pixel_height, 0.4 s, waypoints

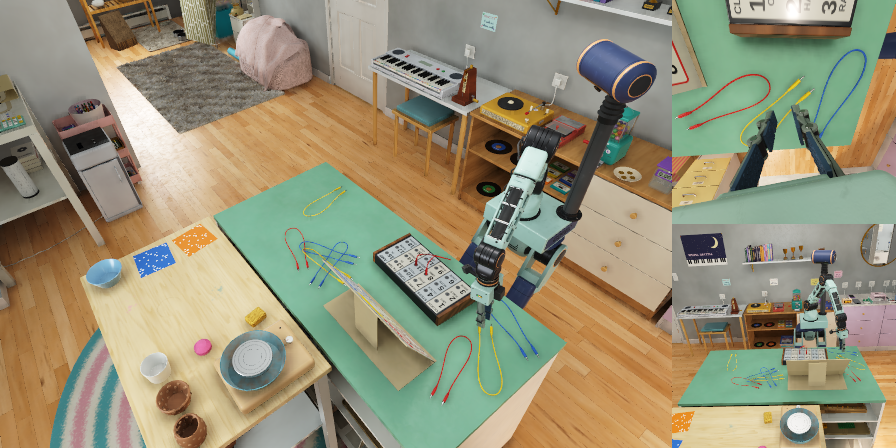R 411 1219 819, 10 99 -8, 66 -1 75, 29. Base. Camera 1342, -4 68 73, 100 6 0

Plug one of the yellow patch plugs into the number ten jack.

R487315099521544516500 B500500500
